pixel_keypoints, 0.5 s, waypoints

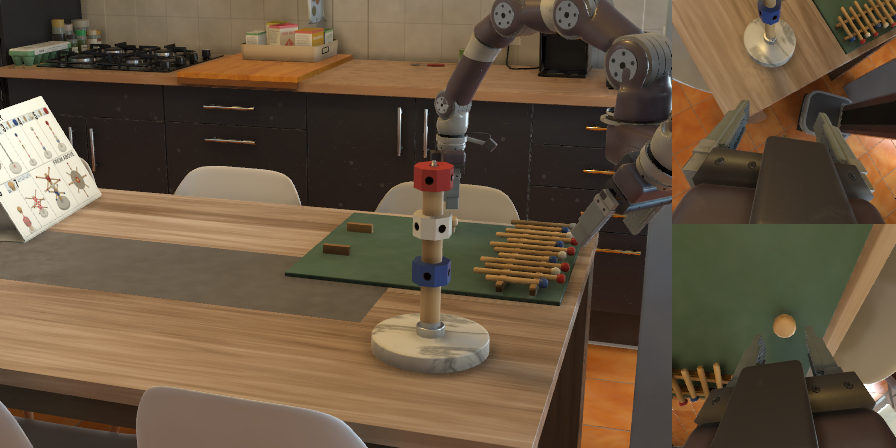R 261 -56 2342, 0 96 29, -5 -29 96, 58. L 387 6 1446, -33 61 73, 85 -16 51, 94. Base. Camera 1445, -1 -96 -29

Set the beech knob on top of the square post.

R613417506614500506609486506 L816424500 B500500500
